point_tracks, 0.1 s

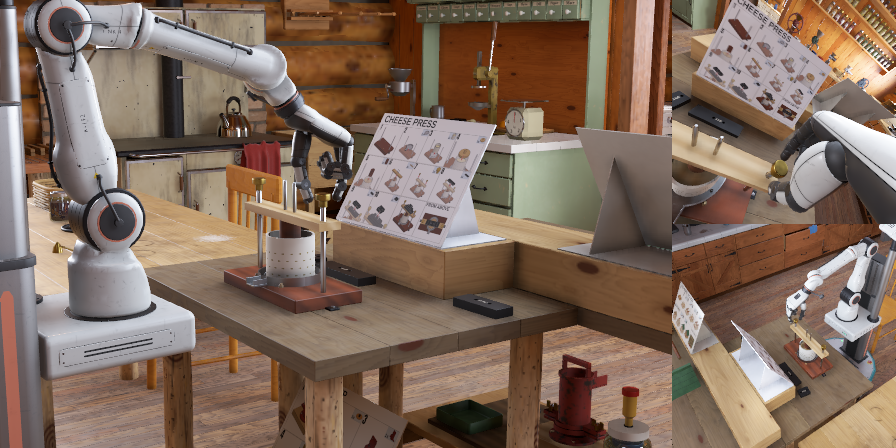R -28 -66 2092, 0 98 19, 92 -8 39, 24, tips 21 35 177, 21 99 179, 9 62 105, -14 57 93, -30 55 84. Base. Camera 567, 0 -98 -18
0: (321.4, 134.5, 2.070)
1: (311.9, 192.4, 2.084)
2: (331.3, 191.0, 2.101)
3: (0.021, 0.035, 0.177)
4: (0.021, 0.099, 0.179)
5: (0.009, 0.062, 0.105)
6: (-0.014, 0.057, 0.093)
7: (-0.030, 0.055, 0.084)
base: (0.000, 0.000, 0.000)

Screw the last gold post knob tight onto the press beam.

0: (322.2, 134.4, 2.067)
1: (314.7, 192.2, 2.083)
2: (330.0, 191.1, 2.096)
3: (0.021, 0.042, 0.176)
4: (0.021, 0.092, 0.178)
6: (-0.014, 0.057, 0.094)
7: (-0.030, 0.056, 0.084)
base: (0.000, 0.000, 0.001)
